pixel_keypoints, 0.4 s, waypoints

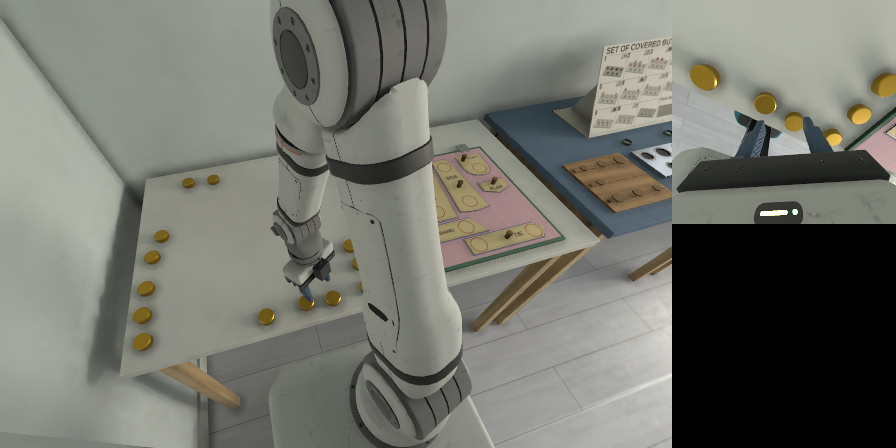R -44 145 716, 12 68 72, 61 -63 49, 54. Base. Camera 717, 0 -62 -78

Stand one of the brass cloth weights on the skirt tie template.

R457557493457620493478585494 B500500500
